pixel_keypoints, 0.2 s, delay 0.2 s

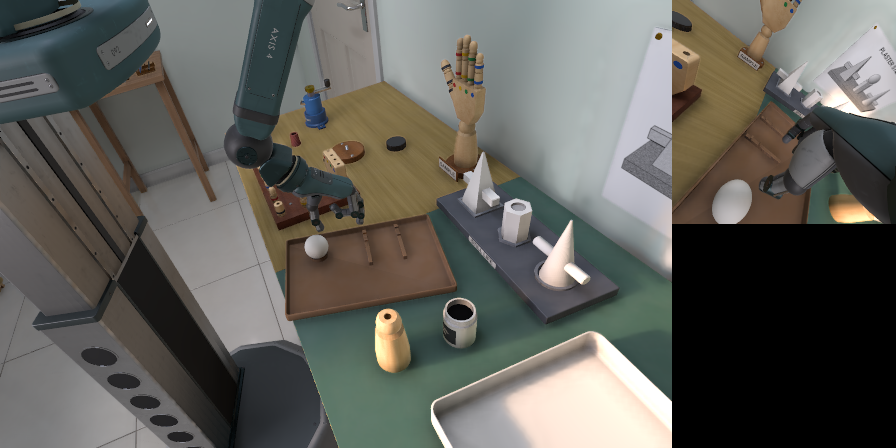R 7 -4 789, 17 74 66, 98 -18 -6, 41, tips 16 8 124, 15 85 125, 6 44 74. Camera 602, -17 -74 -65

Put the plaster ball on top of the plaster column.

R460429525457510518490498522t500500500i500500500m500500500
